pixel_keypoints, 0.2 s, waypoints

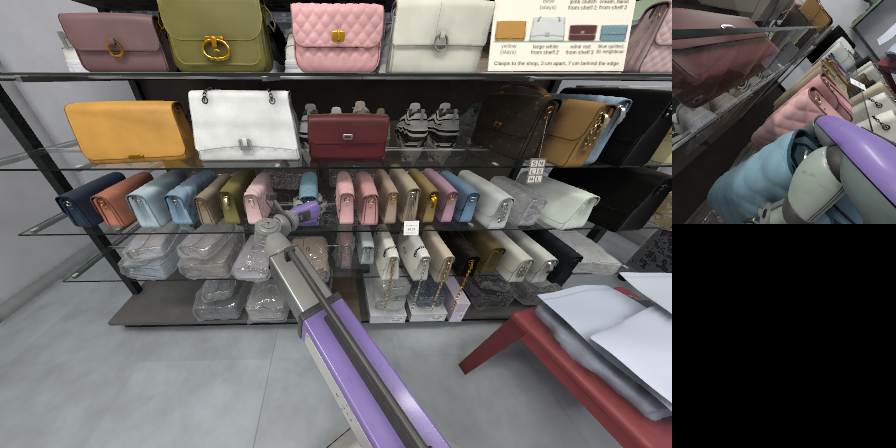R -91 -91 783, -7 -47 88, 100 -7 4, 56, tips 15 8 123, 21 80 123, 4 77 122, -12 78 119, -28 90 104. Base. Head -2 33. Camera 1102, 0 -84 -55

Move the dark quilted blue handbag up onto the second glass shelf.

R472481492465459492482458492t503541489i499471495m501484497r501493499l500499500 B500500500 E500500
